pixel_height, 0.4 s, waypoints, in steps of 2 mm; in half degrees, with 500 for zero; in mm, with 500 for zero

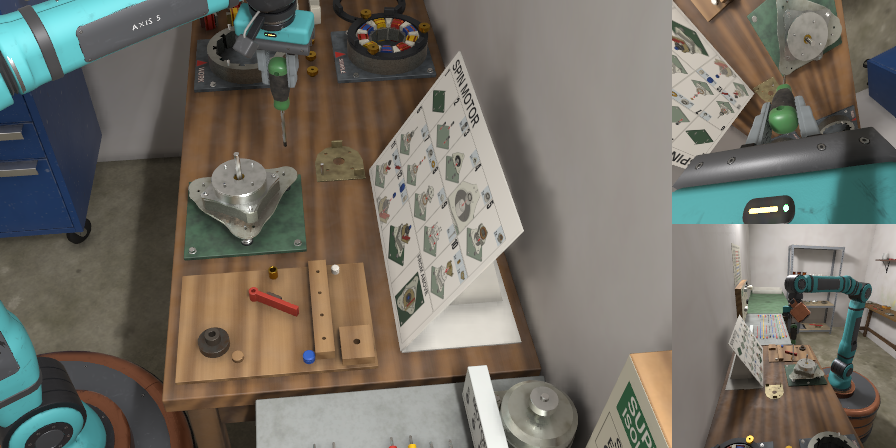R -100 709 998, -1 99 16, -98 -4 20, 31. Camera 1801, -1 73 69, 100 1 0

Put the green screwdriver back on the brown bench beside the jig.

R317135492541454496491
